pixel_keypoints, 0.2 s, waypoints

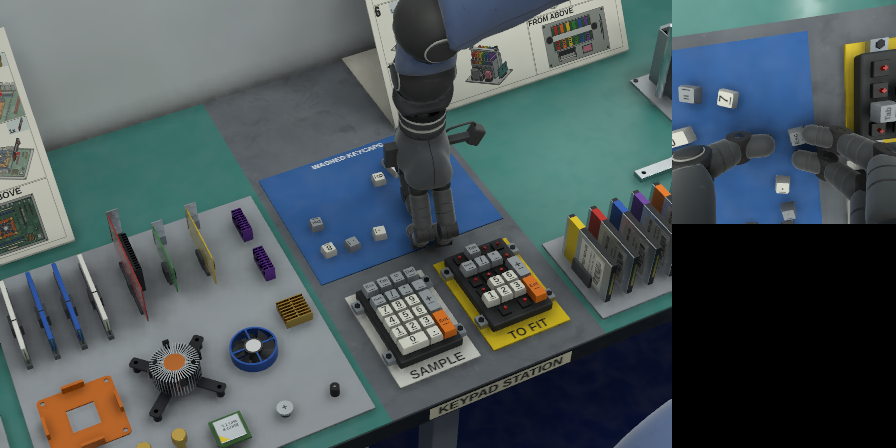R 116 -1 1541, 4 70 72, 24 69 -68, 22, tips 0 -21 159, 15 28 159, -15 20 160. Camera 1964, -3 -70 -72

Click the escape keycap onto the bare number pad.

R585401499579480500589515498t500500499i500511505m500500500
